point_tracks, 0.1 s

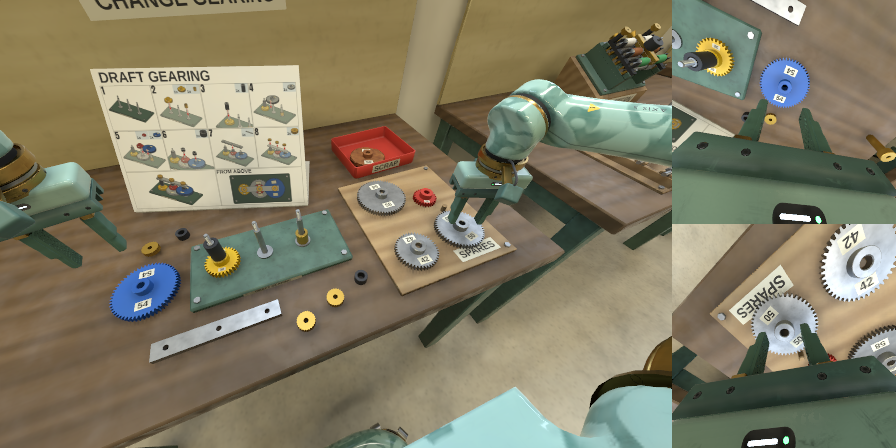R 272 -14 498, 0 67 74, -100 -3 3, 45. L -350 38 348, 0 65 76, -86 39 -34, 45. Base. Camera 412, 0 -66 -75
0: (493.8, 167.8, 0.409)
1: (481.4, 216.6, 0.497)
2: (449.7, 215.8, 0.499)
10: (9.6, 185.0, 0.257)
11: (66.7, 258.7, 0.337)
12: (120.4, 239.6, 0.359)
base: (0.000, 0.000, 0.000)

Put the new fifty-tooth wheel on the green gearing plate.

0: (491.0, 171.0, 0.416)
1: (479.2, 218.5, 0.505)
2: (448.0, 217.7, 0.506)
